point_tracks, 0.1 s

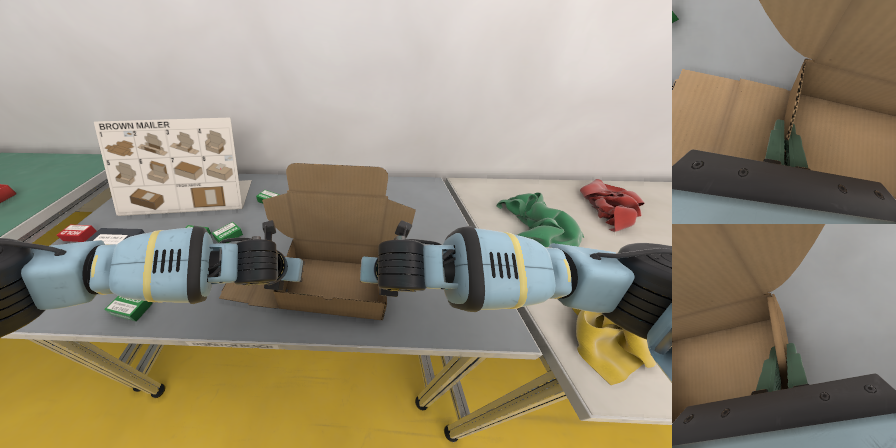R 110 123 555, 6 28 96, 99 8 -8, 10. L -122 123 605, 8 27 96, 99 8 -10, 3. Base. Head 0 42. Camera 519, 0 -74 -67
0: (390.1, 270.4, 0.440)
1: (375.2, 274.3, 0.557)
2: (387.9, 275.6, 0.554)
10: (272.2, 266.4, 0.490)
11: (292.0, 271.0, 0.604)
12: (283.4, 270.2, 0.606)
base: (0.000, 0.000, 0.000)
head: (-0.002, 0.731)

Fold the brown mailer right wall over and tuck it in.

0: (390.6, 271.6, 0.442)
1: (377.6, 275.5, 0.557)
2: (386.1, 276.2, 0.556)
10: (272.1, 266.3, 0.491)
11: (291.0, 271.1, 0.605)
12: (282.9, 270.3, 0.607)
